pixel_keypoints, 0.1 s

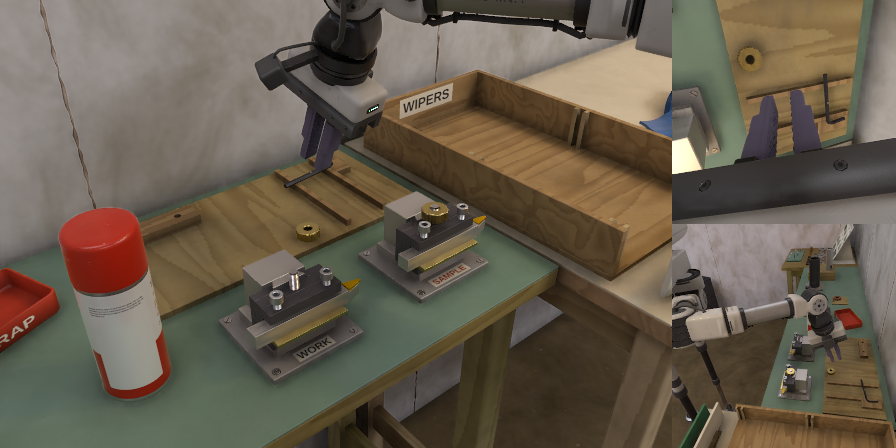R -23 -84 778, -21 67 72, -69 -62 37, 14. Base. Camera 1267, -2 -84 -55

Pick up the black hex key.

R505258563487380565469353561 B500500500
